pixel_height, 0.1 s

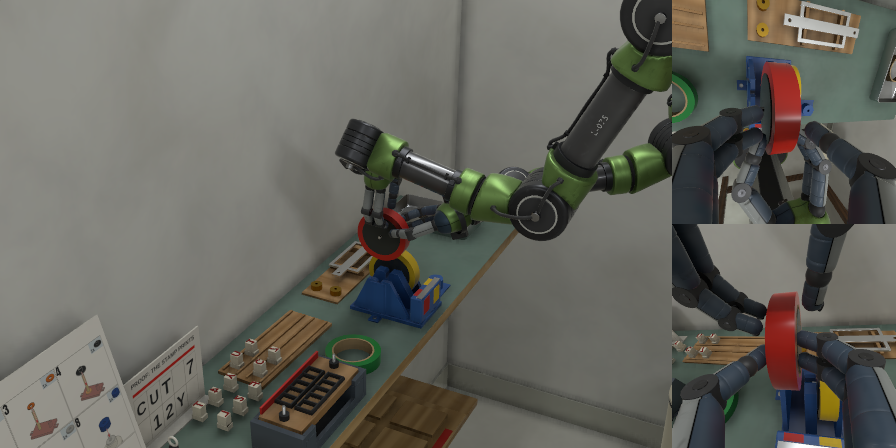R 112 873 1699, -87 38 30, 35 6 93, 21, tips 0 -19 145, 12 19 146, -12 19 146. L 83 840 1711, 8 96 28, 48 -28 83, 39, tips 0 29 145, 12 -28 147, -12 -27 146. Base. Camera 1074, -1 45 89, 100 2 0

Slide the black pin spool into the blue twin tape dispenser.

R399228201500500500486t500513495i500488496m500487495 L384213228500500500501t500500500i500500500m500500500 B500500500
